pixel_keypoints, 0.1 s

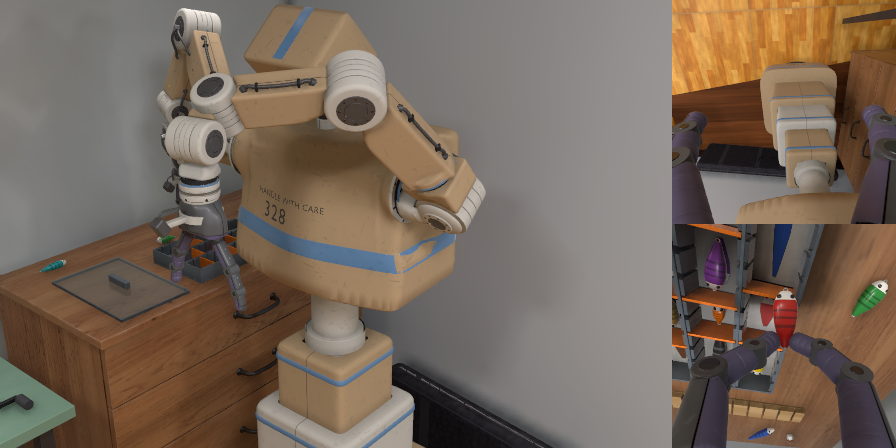R -362 -19 2077, 9 86 50, -87 -18 46, 6, tips 0 -11 146, 0 12 147. L -199 98 1246, 1 93 38, -76 -24 60, 126, tips 0 75 146, 0 -74 147. Base. Camera 856, 0 -93 -38

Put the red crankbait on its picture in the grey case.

R357432500372492503367489502t500504498i500492497 L366486500 B500500500
